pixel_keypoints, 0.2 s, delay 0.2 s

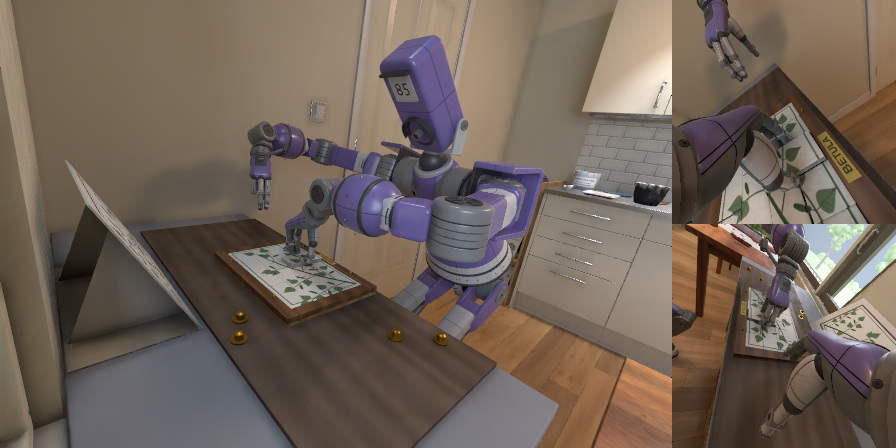R -228 -73 999, -11 95 30, 20 31 -93, 96, tips 15 -11 123, 24 105 124, 6 105 125, -10 40 66. L -92 84 840, -11 95 30, 65 30 -70, 45, tips 16 -16 125, 24 -76 125, 6 -76 125, -10 -43 56. Base. Camera 383, 11 -95 -30

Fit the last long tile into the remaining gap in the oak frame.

R429407500t500500500i500500500r500500500 L468482501473554497457539504t500503500i500496500m500496500r500500500 B500500500
